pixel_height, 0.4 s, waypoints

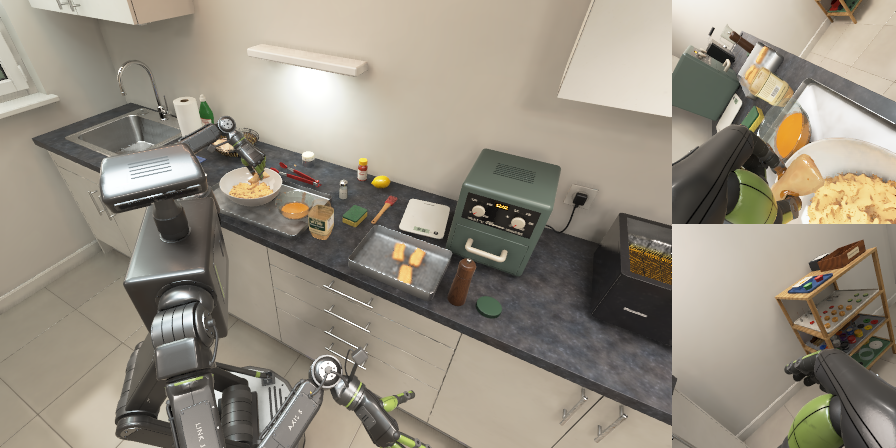R 180 800 324, 89 43 16, 17 0 -99, 96, tips 15 -12 123, 21 106 124, 4 106 126, -13 107 121, -27 101 104. L -308 772 1245, 16 97 16, -78 2 62, 8, tips 15 -31 124, 15 -63 125, 7 -45 63, -10 -43 56, -22 -42 51. Base. Camera 911, 0 63 77, 100 -1 0

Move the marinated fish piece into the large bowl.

R418422111500500500500t500499500i500500500m500500500r500499500l499503498 L246180095500514501492t501490497i502512497m500500500r500500500l501501501 B500500500
